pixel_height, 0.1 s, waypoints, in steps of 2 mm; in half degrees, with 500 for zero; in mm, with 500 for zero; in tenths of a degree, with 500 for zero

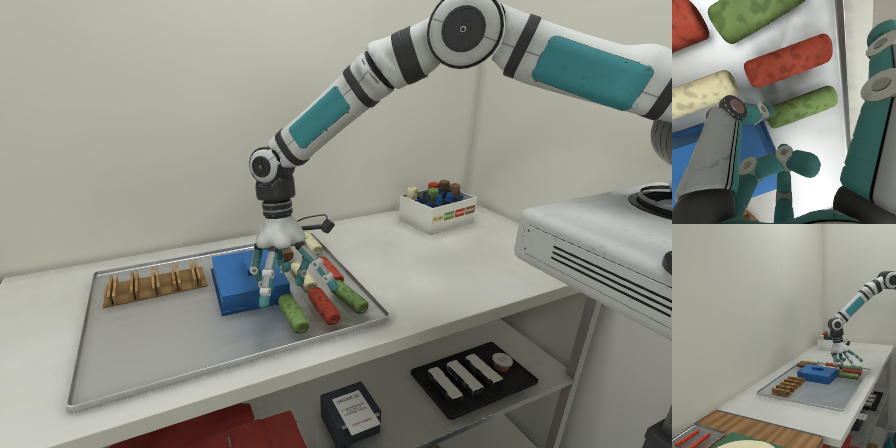R -105 449 734, 7 98 -16, -74 -5 -67, 106, tips 0 -33 147, 111 -36 130, 69 95 129, -19 26 147, 20 6 93. Base. Camera 1375, 0 39 92, 100 0 0

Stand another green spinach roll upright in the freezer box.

R286287459500500500499t500500500i500500500m500499501r500500500l500500500 B500501500
